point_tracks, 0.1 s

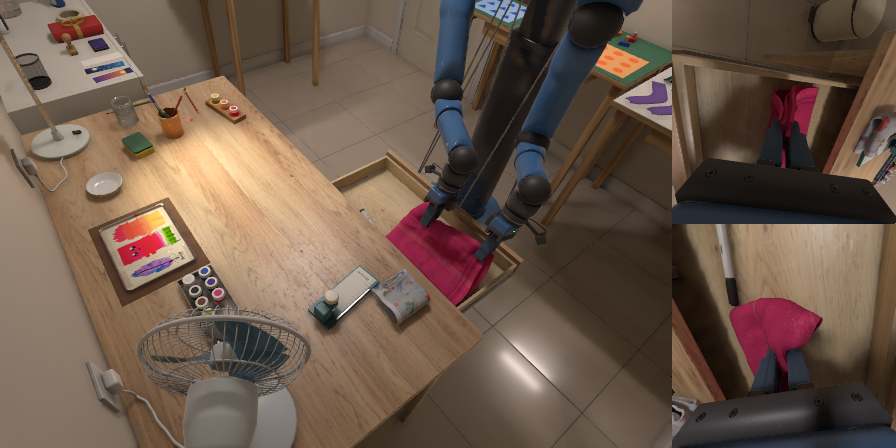R 281 -9 1231, -29 74 61, 75 -22 62, 16. L 409 86 1128, -41 77 49, -69 9 -72, 11. Base. Camera 1656, 5 -64 -76
0: (445.0, 189.0, 1.158)
1: (423.6, 221.4, 1.220)
2: (430.7, 218.9, 1.242)
10: (508.1, 220.6, 1.069)
11: (479.0, 254.5, 1.117)
12: (483.8, 253.0, 1.139)
base: (0.000, 0.000, 0.000)

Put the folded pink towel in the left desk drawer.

0: (446.5, 189.3, 1.168)
1: (425.6, 221.3, 1.231)
2: (431.8, 219.1, 1.251)
10: (509.3, 220.8, 1.079)
11: (480.9, 254.5, 1.128)
12: (485.4, 252.9, 1.149)
